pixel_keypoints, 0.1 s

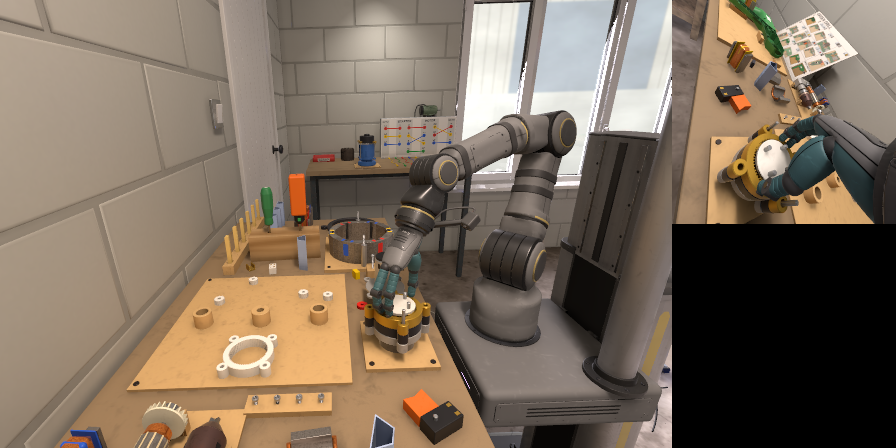R 103 123 544, 3 94 33, -72 25 -65, 58, tips 13 5 105, 20 75 106, 5 76 105. Base. Camera 383, -3 -94 -33

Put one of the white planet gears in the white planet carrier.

R564508500576596503546626497t500497500i500502500m500502500 B500500500
